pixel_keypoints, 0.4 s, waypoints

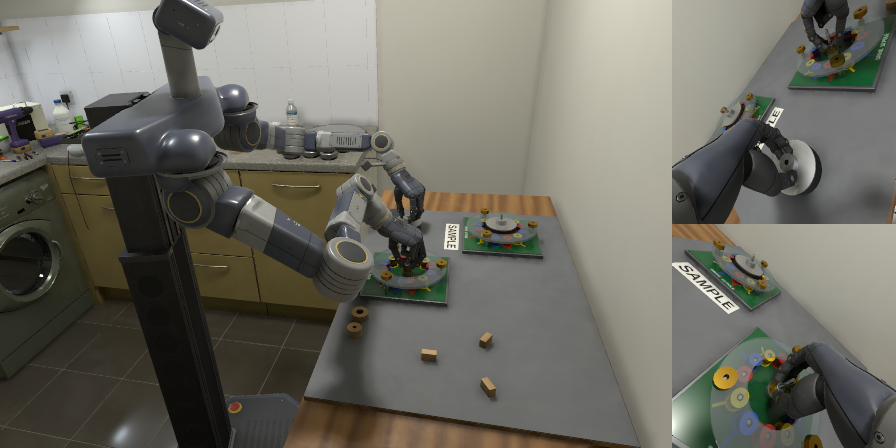R 181 97 1198, 11 89 45, 99 -4 -16, 10, tips 15 33 124, 24 58 125, 6 58 125, -10 43 56, -22 42 51. L 219 -24 1446, 7 89 45, -66 -30 69, 21, tips 15 -28 125, 24 -64 126, 6 -64 126, -10 -40 66, -21 -39 59. Base. Camera 707, -6 -89 -45

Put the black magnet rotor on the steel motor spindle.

R568482492561546493579545491t500492500i500509500m500510500r500498506l500499503 L570433500567485496573489504t504463482i497516493m499515491r500500496l500500497 B500500499
